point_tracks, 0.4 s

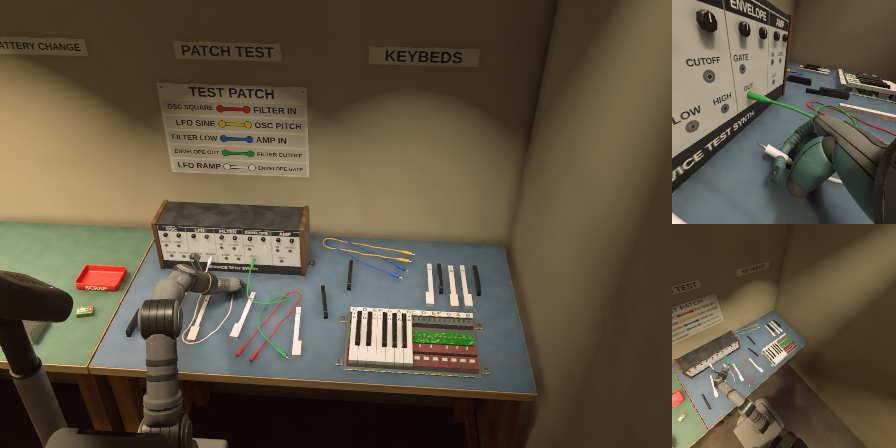R -302 191 1866, 4 28 96, 100 3 -5, 0, tips 15 31 90, 15 46 92, 5 37 54. Base. Camera 1244, 0 -81 -58
0: (225.7, 279.1, 1.751)
1: (230.7, 286.8, 1.867)
2: (237.3, 287.0, 1.866)
3: (0.015, 0.031, 0.090)
4: (0.015, 0.046, 0.092)
5: (0.005, 0.037, 0.054)
base: (0.000, 0.000, 0.000)

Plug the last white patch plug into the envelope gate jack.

0: (211.4, 249.1, 1.691)
1: (216.2, 260.6, 1.805)
2: (223.0, 261.2, 1.804)
3: (0.017, 0.045, 0.081)
4: (0.020, 0.031, 0.081)
5: (0.005, 0.039, 0.051)
